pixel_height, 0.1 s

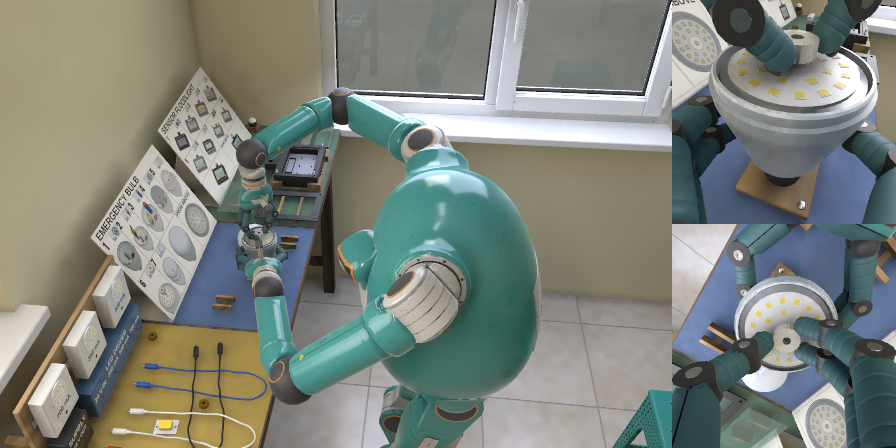R -225 1093 1365, -1 100 1, -83 -1 -56, 15, tips 0 -16 146, 12 16 147, -12 16 147. L -230 1160 1363, -20 27 94, 98 0 20, 70, tips 0 47 145, 12 -41 147, -12 -38 146. Base. Camera 1244, -2 62 79, 100 2 0

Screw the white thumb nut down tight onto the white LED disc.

R259230150500538500485t500505498i500496498m500496499 L259250084500500500485t500483499i500517498m500512498
